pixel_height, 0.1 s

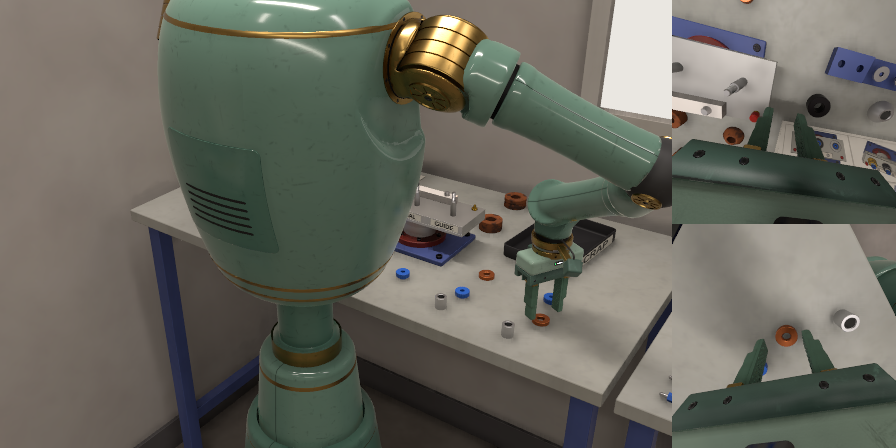R 357 768 1133, 0 100 0, -92 0 -39, 48. L 47 659 1557, 1 100 0, -79 0 61, 30. Base. Camera 798, -1 46 89, 100 3 0

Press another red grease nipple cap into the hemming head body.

R543307031500500500500 L341170125499500501500 B500500500
